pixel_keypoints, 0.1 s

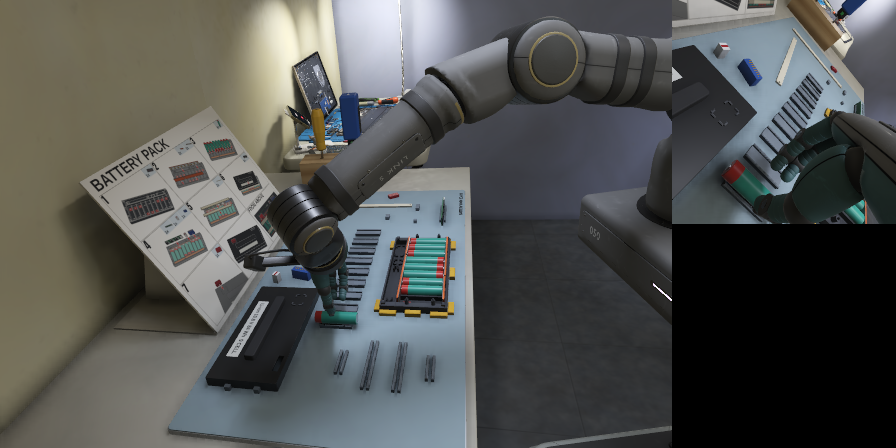R -4 113 733, 12 89 44, 22 -46 86, 23, tips 12 21 105, 17 57 105, 3 57 105. Base. Camera 481, -12 -89 -45

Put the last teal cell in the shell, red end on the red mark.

R487515507494631510500608504t500500500i500501500m500500500 B500500500
